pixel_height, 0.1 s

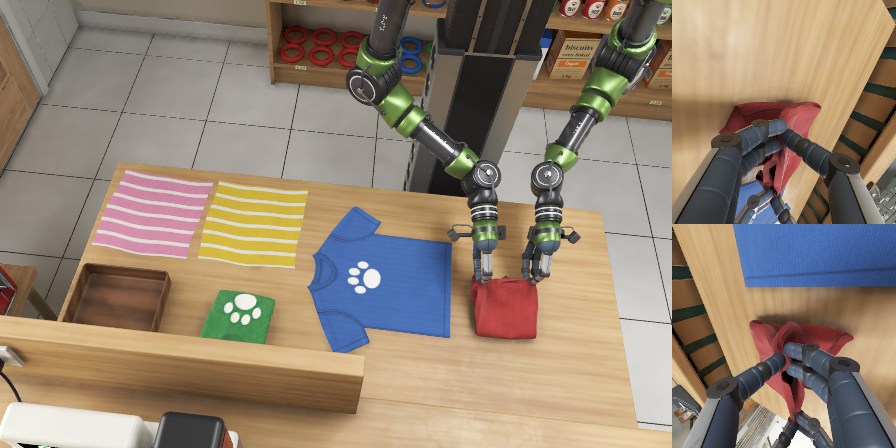R 399 1271 705, 11 84 -53, 7 53 85, 0, tips 0 -7 143, 12 9 146, -12 8 146. L 517 1270 705, -10 84 -53, 6 -53 -85, 0, tips 0 5 143, 12 -6 145, -12 -9 146. Base. Camera 1356, 3 83 56, 100 -4 0

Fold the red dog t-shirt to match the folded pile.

R480276059496501500500t500504498i500496499m500497499 L528277060496501500500t500498499i500503499m500505498
